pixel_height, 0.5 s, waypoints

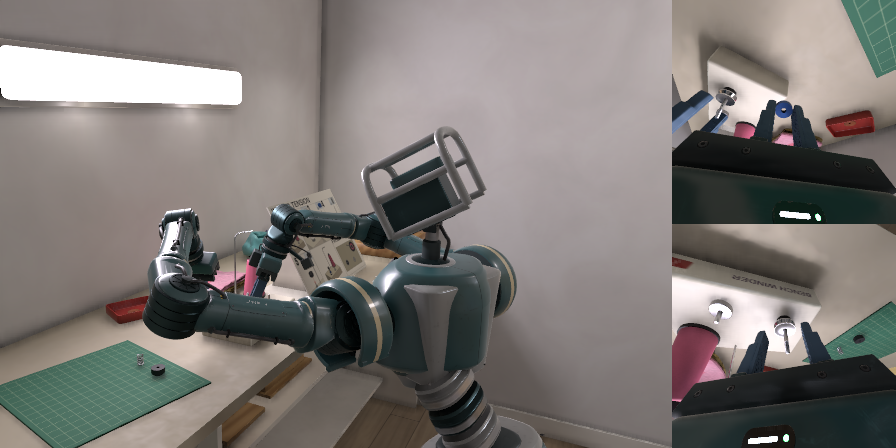R -183 456 1222, -37 93 -4, 10 0 -100, 46. L -303 437 1174, 4 91 42, -99 0 10, 23. Base. Camera 553, 1 21 98, 100 -3 0

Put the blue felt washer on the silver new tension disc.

R271280137499508506501 L198296117500500500497 B500500500
